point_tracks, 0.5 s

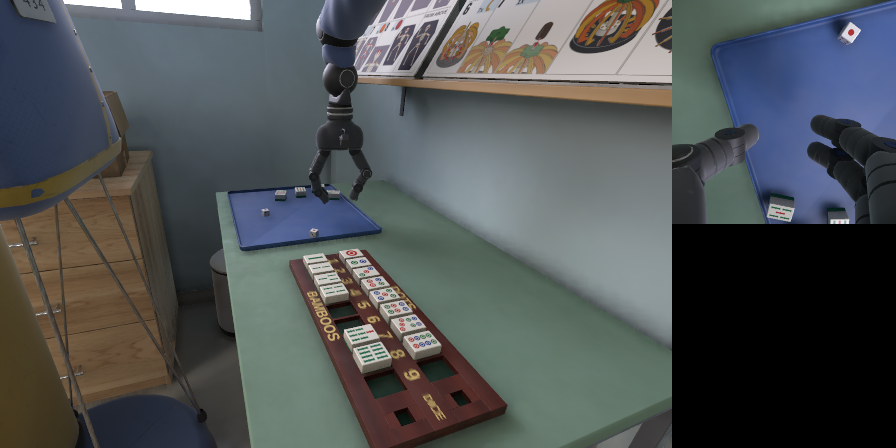R 8 -78 850, 0 91 41, -100 3 -8, 51, tips 0 -37 177, 15 36 178, -15 36 178. Camera 1141, 3 -92 -40
0: (338.6, 143.4, 0.800)
1: (352.3, 191.4, 0.852)
2: (324.1, 192.1, 0.847)
3: (0.000, -0.037, 0.177)
4: (0.015, 0.036, 0.178)
5: (-0.015, 0.036, 0.178)

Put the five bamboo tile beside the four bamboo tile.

0: (332.7, 137.3, 0.912)
1: (346.1, 180.2, 0.961)
2: (321.2, 180.3, 0.964)
4: (0.015, 0.037, 0.178)
